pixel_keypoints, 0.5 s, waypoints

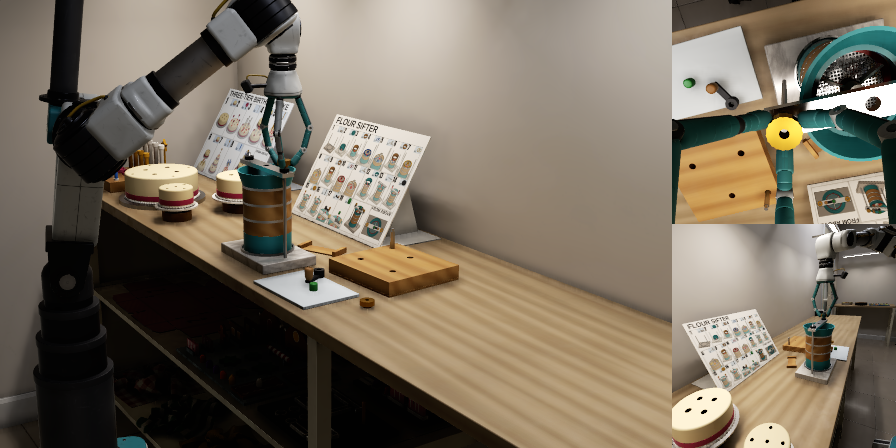R -114 -137 2114, 0 96 26, 17 -26 95, 24, tips 0 -18 199, 16 10 199, -16 10 199. Base. Camera 674, 0 -96 -26

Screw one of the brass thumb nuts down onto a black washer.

R447325500441406509455405491t500511497i485491494m514492495 B500500500
